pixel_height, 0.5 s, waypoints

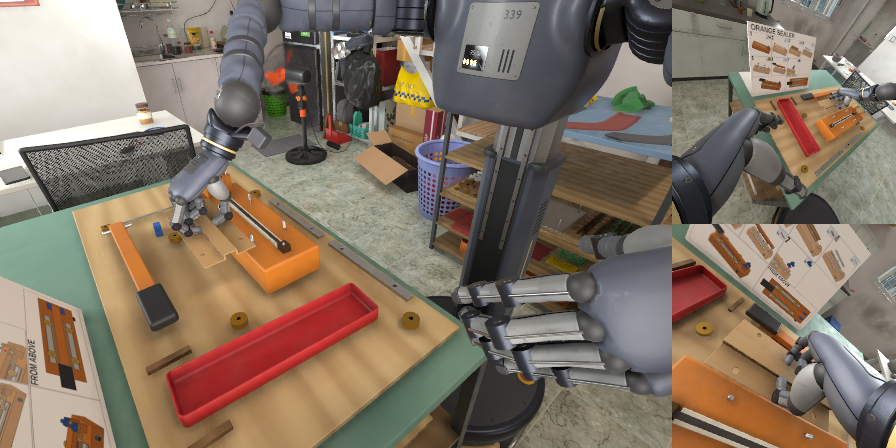R -235 343 523, 1 100 1, -78 1 -63, 10, tips 18 29 107, 18 63 108, 7 45 63, -10 42 56, -22 42 51. L 147 186 213, -19 57 80, 92 -18 34, 96, tips 15 12 123, 21 -106 124, 4 -106 125, -13 -107 122, -28 -104 102. Base. Camera 441, -2 54 84, 100 3 0

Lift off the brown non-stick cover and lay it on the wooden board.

R196274024500500500490t500504498i501493496m500500500r500500500l500500500 L533272255 B500500500
